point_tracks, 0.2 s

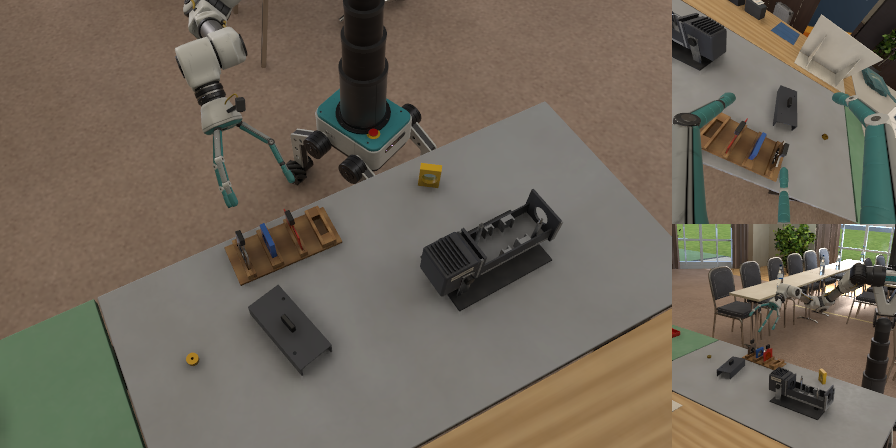R -176 -63 1297, 37 92 10, -90 38 -20, 163, tips 0 -88 200, 76 44 200, -76 44 200. Base. Camera 1291, -3 -52 -85
0: (228.0, 138.7, 1.285)
1: (290.6, 176.6, 1.315)
2: (208.7, 209.4, 1.278)
3: (0.000, -0.088, 0.200)
4: (0.076, 0.044, 0.200)
5: (-0.076, 0.044, 0.200)
base: (0.000, 0.000, 0.000)

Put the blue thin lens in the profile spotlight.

0: (230.6, 152.4, 1.343)
1: (286.8, 190.0, 1.371)
2: (216.0, 218.5, 1.337)
3: (0.000, -0.077, 0.200)
4: (0.066, 0.039, 0.200)
5: (-0.066, 0.039, 0.200)
